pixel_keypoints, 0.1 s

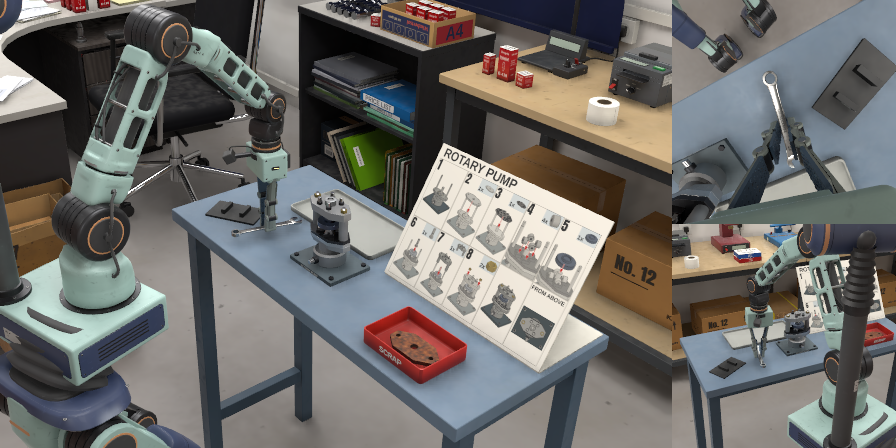R -155 -8 1931, -2 87 49, -46 -45 77, 13. Base. Camera 981, 2 -87 -49

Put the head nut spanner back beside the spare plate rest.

R430433504433506507429500502
